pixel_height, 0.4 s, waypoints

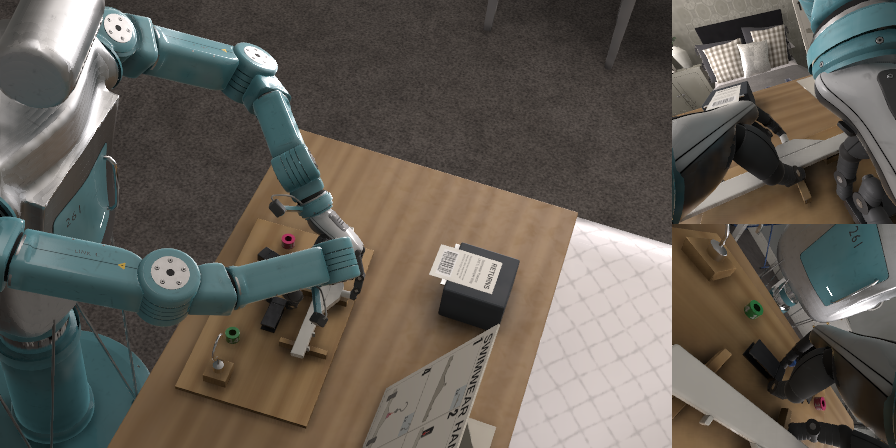R -3 1560 1210, 8 97 23, -94 0 33, 11, tips 15 28 124, 15 64 125, 6 44 68. L 94 1540 1226, -9 87 -49, -95 6 29, 36, tips 14 -13 125, 15 -81 125, 6 -45 63. Base. Camera 1584, 5 74 67, 100 -6 0

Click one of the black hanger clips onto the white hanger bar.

R279291054500506500489t501508498i501492498m500500496 L333287044500500500485t501480498i502518497m500500500
